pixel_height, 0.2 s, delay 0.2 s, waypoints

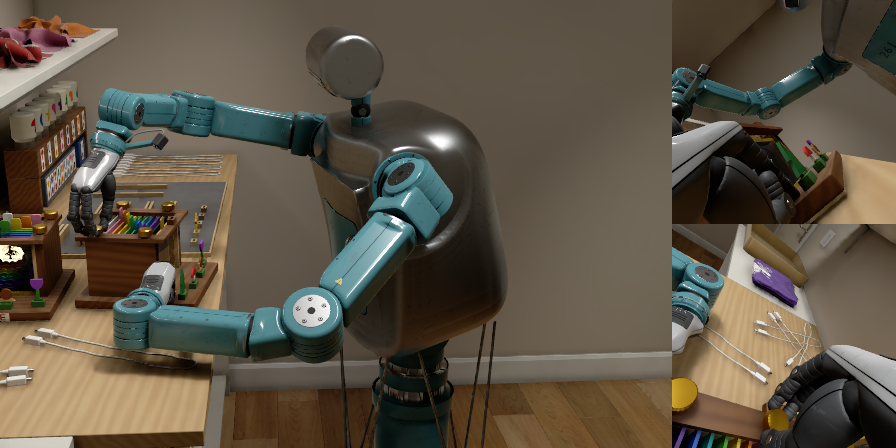R -426 486 1543, 0 100 1, -48 1 -88, 18, tips 15 31 124, 24 62 125, 6 64 125. L -296 610 1516, 0 63 77, 0 77 -63, 0, tips 21 -44 81, 17 -50 125, 6 -44 75. Base. Camera 638, 0 30 96, 100 -1 0

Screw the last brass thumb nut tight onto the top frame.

R096226153499601500485t502512496i498493498m500492497 L169298026499500500500t500500500i500499499m500500501 B500499500
